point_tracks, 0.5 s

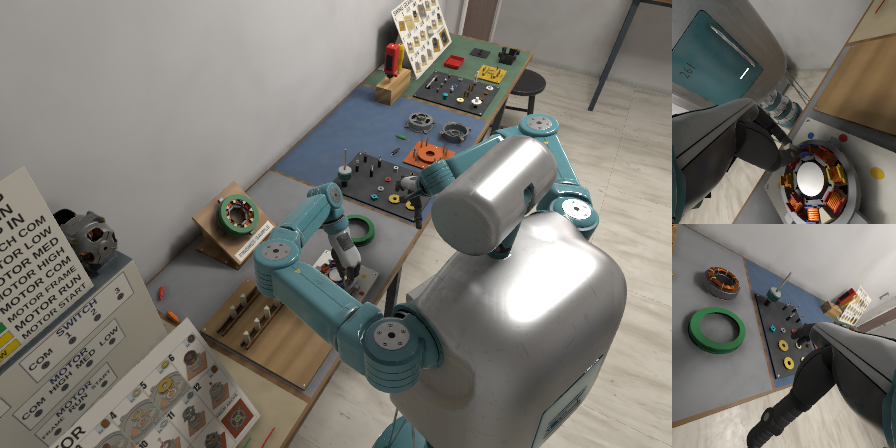R 202 -42 1356, 0 70 71, -25 -69 68, 96, tips 15 -32 111, 21 125 112, 4 125 112. L 25 139 1260, 1 71 71, -61 -56 57, 0, tips 15 -35 124, 16 -57 125, 7 -45 62. Base. Camera 1062, 0 -70 -71
0: (412.1, 174.7, 1.271)
1: (414.7, 222.1, 1.317)
2: (400.3, 194.4, 1.396)
3: (0.015, -0.032, 0.111)
4: (0.021, 0.125, 0.112)
5: (0.004, 0.125, 0.112)
10: (345.1, 245.3, 1.175)
11: (342.4, 274.1, 1.266)
12: (347.2, 279.0, 1.254)
13: (0.015, -0.035, 0.124)
14: (0.016, -0.057, 0.125)
15: (0.007, -0.045, 0.062)
base: (0.000, 0.000, 0.000)

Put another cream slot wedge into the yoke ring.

0: (412.0, 174.8, 1.271)
1: (414.7, 222.2, 1.317)
2: (400.2, 194.5, 1.396)
10: (344.1, 248.6, 1.188)
11: (342.2, 277.4, 1.278)
12: (347.3, 282.5, 1.265)
13: (0.015, -0.034, 0.124)
14: (0.016, -0.058, 0.125)
15: (0.006, -0.045, 0.062)
